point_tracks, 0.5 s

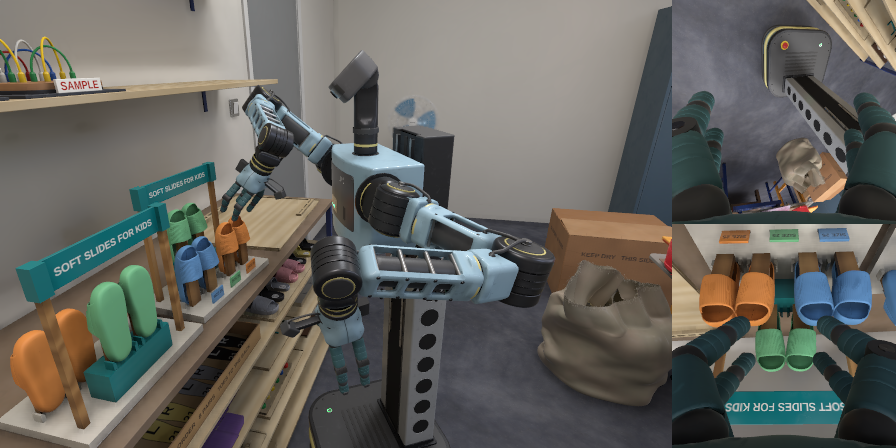R -259 -43 1043, -53 70 48, -33 35 -88, 55, tips 19 -36 131, 19 35 131, -19 35 131, -19 -35 131. L 9 218 693, 4 71 70, -32 -65 69, 112, tips 19 66 131, 19 -66 131, -19 -66 131, -19 66 131. Base. Camera 594, -2 -93 -37
0: (256.5, 172.0, 0.985)
1: (244.2, 202.3, 1.076)
2: (228.6, 211.2, 1.010)
3: (0.019, -0.036, 0.131)
4: (0.019, 0.035, 0.131)
5: (-0.019, 0.035, 0.131)
6: (-0.019, -0.035, 0.131)
10: (337.5, 308.9, 0.609)
11: (328.5, 316.7, 0.738)
12: (353.6, 382.3, 0.648)
13: (0.019, 0.066, 0.131)
14: (0.019, -0.066, 0.131)
15: (-0.019, -0.066, 0.131)
16: (-0.019, 0.066, 0.131)
base: (0.000, 0.000, 0.000)

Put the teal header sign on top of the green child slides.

done
